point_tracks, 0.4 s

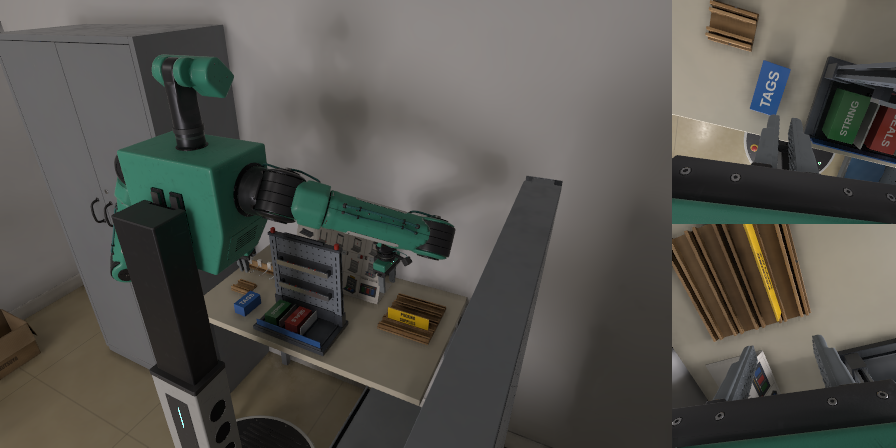R 187 218 1607, 8 86 50, -59 45 -67, 59. L -347 168 1687, 10 79 61, 91 17 -37, 11. Base. Camera 1149, -4 -88 -48
0: (385.8, 255.9, 1.547)
1: (392.0, 277.4, 1.634)
2: (380.9, 289.1, 1.581)
10: (236.2, 243.4, 1.614)
11: (247.2, 268.0, 1.682)
12: (240.4, 266.4, 1.693)
base: (0.000, 0.000, 0.000)

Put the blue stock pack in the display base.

10: (236.2, 243.5, 1.614)
11: (251.1, 269.1, 1.676)
12: (236.6, 265.6, 1.700)
